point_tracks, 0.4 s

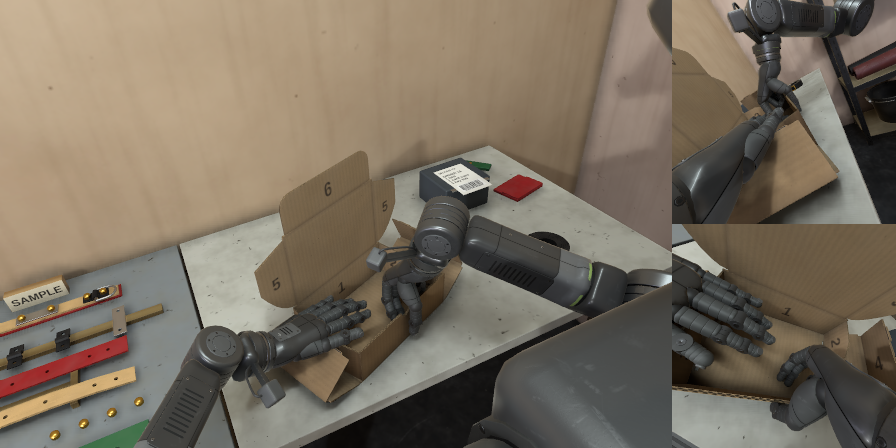R 120 170 843, 13 95 30, -42 -22 88, 27, tips 15 23 124, 23 65 123, 6 65 122, -10 41 60, -21 40 55. L -4 230 806, 47 61 64, -61 74 -26, 28, tips 54 -105 73, 26 -143 98, 4 -153 102, -18 -145 97, -41 -128 78. Base. Camera 658, -10 -81 -58
0: (398.1, 257.2, 0.807)
1: (411.9, 326.8, 0.823)
2: (397.2, 315.9, 0.864)
3: (0.015, 0.023, 0.124)
4: (0.023, 0.065, 0.123)
5: (0.006, 0.065, 0.122)
6: (-0.010, 0.041, 0.060)
7: (-0.021, 0.040, 0.055)
10: (294.6, 327.9, 0.729)
11: (323.4, 374.2, 0.799)
12: (341.1, 350.5, 0.812)
13: (0.054, -0.105, 0.073)
14: (0.026, -0.143, 0.098)
15: (0.004, -0.153, 0.102)
16: (-0.018, -0.145, 0.097)
17: (-0.041, -0.128, 0.078)
base: (0.000, 0.000, 0.000)

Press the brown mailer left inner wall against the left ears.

0: (399.0, 258.2, 0.809)
1: (411.9, 326.9, 0.826)
2: (399.9, 318.1, 0.860)
3: (0.016, 0.038, 0.121)
4: (0.023, 0.065, 0.124)
5: (0.006, 0.064, 0.124)
6: (-0.010, 0.041, 0.063)
7: (-0.021, 0.039, 0.057)
10: (295.2, 330.7, 0.731)
11: (323.9, 377.0, 0.801)
12: (341.8, 353.0, 0.814)
13: (0.056, -0.104, 0.075)
14: (0.027, -0.143, 0.097)
15: (0.005, -0.154, 0.102)
17: (-0.041, -0.129, 0.075)
